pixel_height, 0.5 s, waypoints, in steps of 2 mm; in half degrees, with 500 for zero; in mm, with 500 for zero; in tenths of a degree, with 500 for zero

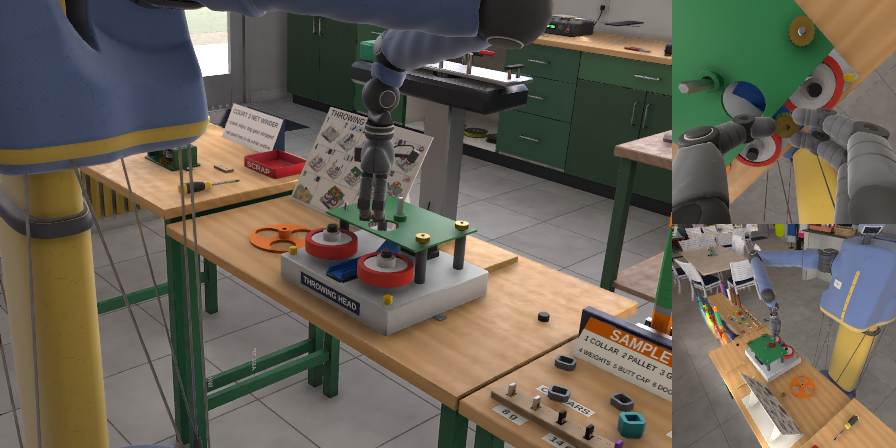R 102 593 1571, 1 100 0, -22 0 -98, 16, tips 0 -20 157, 15 19 160, -15 18 159. Base. Camera 1548, 1 36 93, 100 -3 0

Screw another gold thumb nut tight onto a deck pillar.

R351192483500451500485t500511495i500488495m500490495 B500500500
